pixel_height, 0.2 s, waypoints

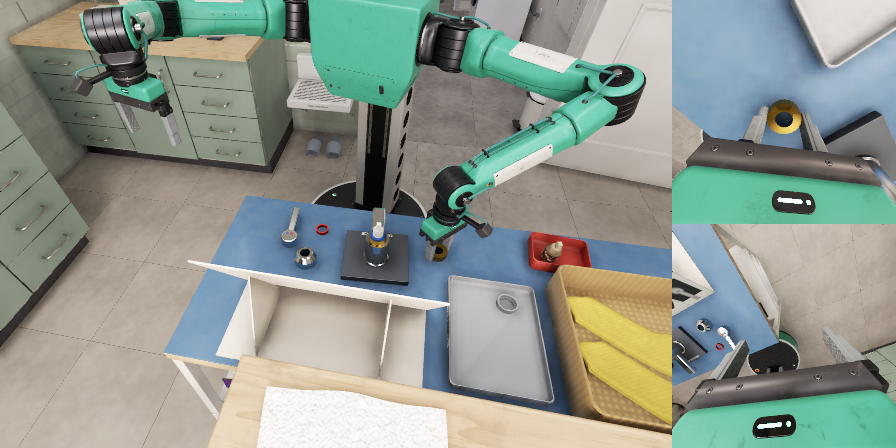R -398 458 712, 0 100 0, -90 0 44, 110. L 246 745 613, 1 100 0, -83 1 -56, 47. Camera 759, -1 72 69, 100 1 0

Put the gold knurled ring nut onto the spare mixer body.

R153131302500500500500 L438246028500499500486
